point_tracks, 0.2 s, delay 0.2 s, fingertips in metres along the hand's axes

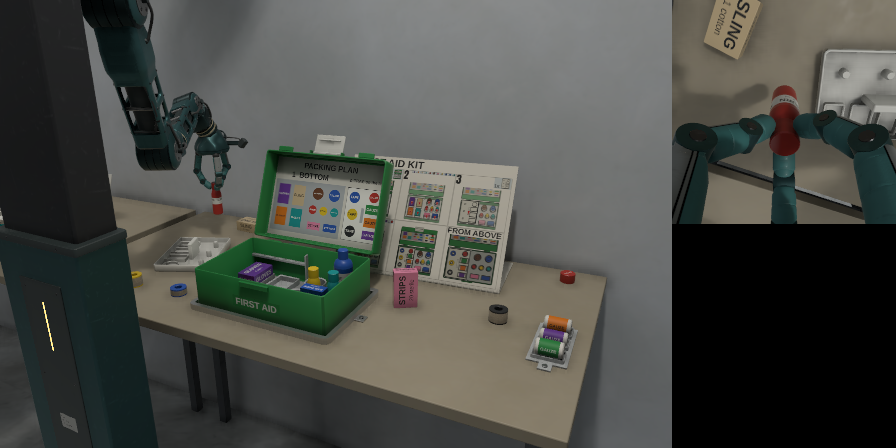R -349 -115 1658, 2 94 33, -56 29 -78, 17, tips 0 -17 152, 15 9 152, -15 9 152. Base. Camera 1391, -3 -94 -33
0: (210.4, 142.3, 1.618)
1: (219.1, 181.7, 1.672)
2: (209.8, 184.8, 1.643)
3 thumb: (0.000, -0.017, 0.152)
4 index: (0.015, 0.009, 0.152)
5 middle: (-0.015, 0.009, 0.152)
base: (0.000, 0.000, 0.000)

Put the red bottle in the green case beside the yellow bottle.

0: (218.4, 133.2, 1.507)
1: (225.9, 176.6, 1.554)
2: (219.1, 178.3, 1.539)
3 thumb: (0.000, -0.005, 0.146)
4 index: (0.000, 0.000, 0.143)
5 middle: (0.000, 0.000, 0.143)
